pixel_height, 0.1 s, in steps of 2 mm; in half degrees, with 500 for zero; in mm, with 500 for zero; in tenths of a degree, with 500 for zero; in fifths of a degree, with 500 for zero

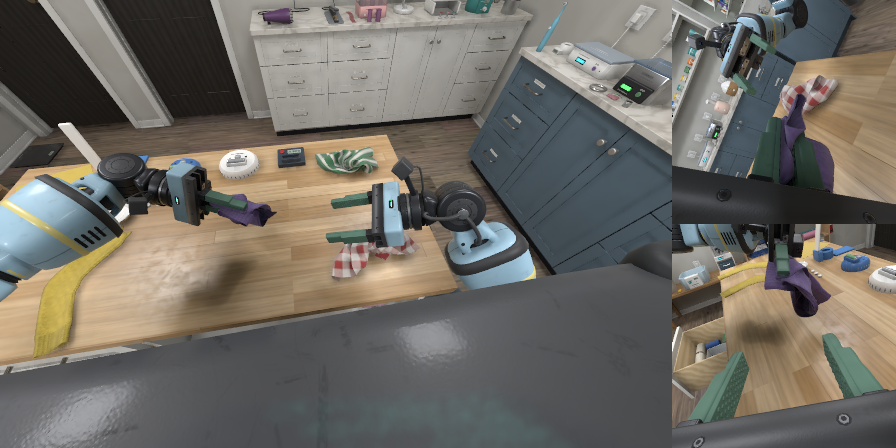R 0 362 265, -95 31 9, 10 1 100, 70. L -191 367 294, 96 24 -16, -28 93 -24, 8. Base. Head -10 55. Camera 1381, 0 82 57, 100 0 0

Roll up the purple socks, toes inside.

R335219509 L238208506483494503499 B500500500
